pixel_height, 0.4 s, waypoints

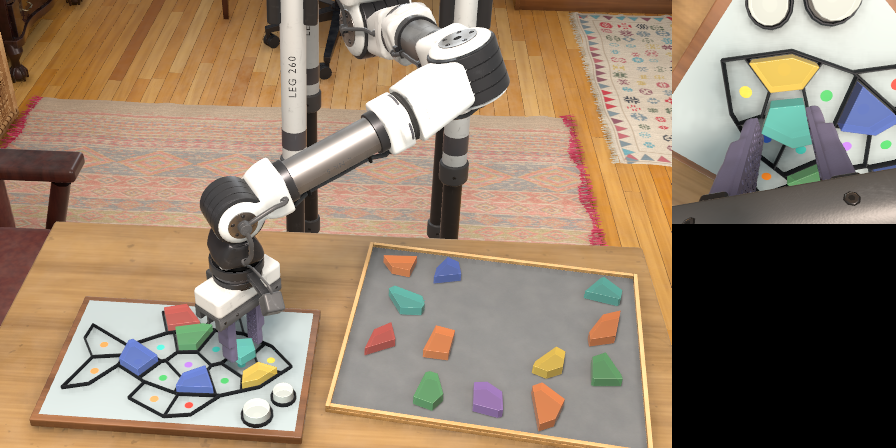R -126 889 923, -1 100 1, -66 0 -75, 36. Base. Camera 946, 0 60 80, 100 0 0

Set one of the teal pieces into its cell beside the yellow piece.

R242345049500500500492 B499500500
